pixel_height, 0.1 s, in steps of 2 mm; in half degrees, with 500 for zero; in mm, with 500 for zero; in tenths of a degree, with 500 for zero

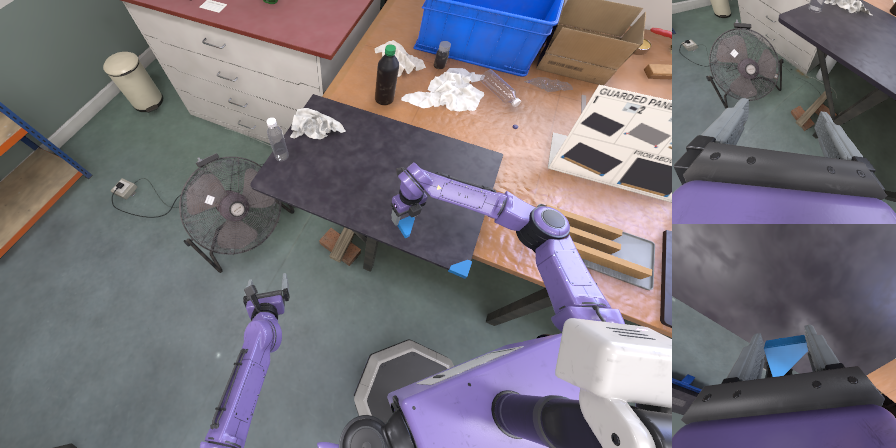R 191 916 478, 1 100 -1, 91 -1 42, 57. L -241 919 261, -15 56 82, 98 0 18, 94. Base. Camera 1823, -3 90 44, 100 4 0

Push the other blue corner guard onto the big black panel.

R398215453501508501490 L267281453500500500500 B500500500
